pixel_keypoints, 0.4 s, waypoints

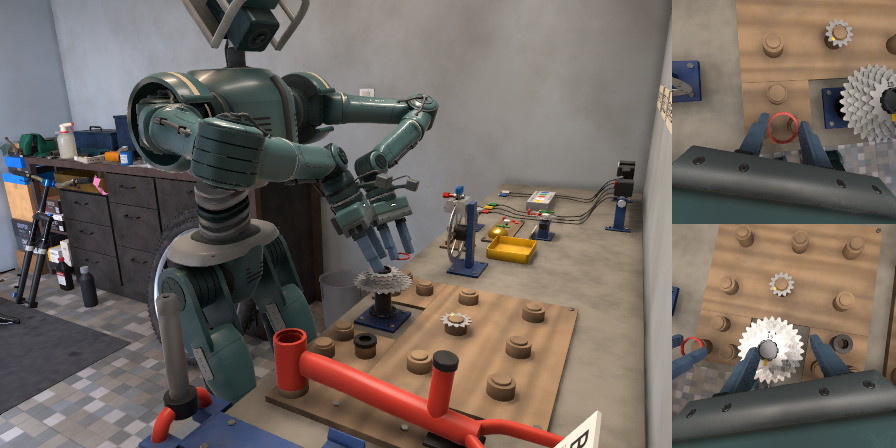R 83 68 933, 47 87 14, -17 24 -96, 71. L 149 63 1100, 33 94 -6, -74 22 -64, 42. Base. Camera 469, -3 -96 -28

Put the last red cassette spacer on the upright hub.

R515478454533555466540575467 L540454436545538434565531426 B500500500
